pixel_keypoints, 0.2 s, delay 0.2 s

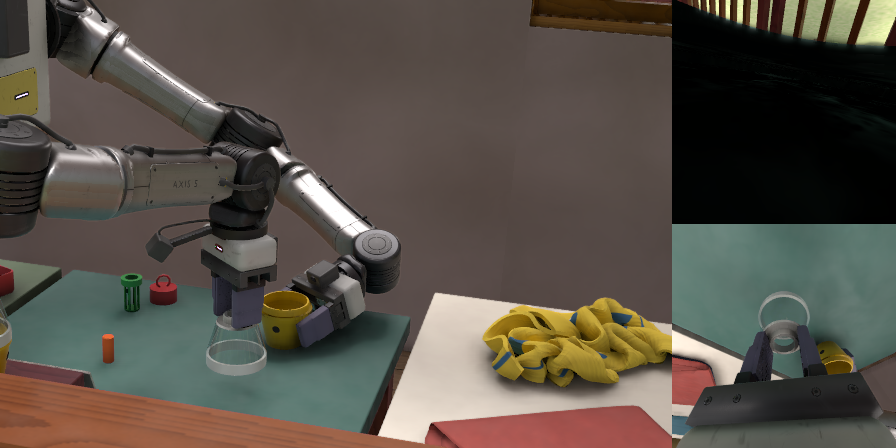R -123 107 1254, -5 95 32, -59 -28 75, 33. L -66 138 1420, -73 48 -49, 65 27 -71, 68. Base. Camera 616, 5 -95 -32

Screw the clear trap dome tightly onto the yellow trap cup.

R431401542440541544416526537 L514581500471660501435630499 B500500500
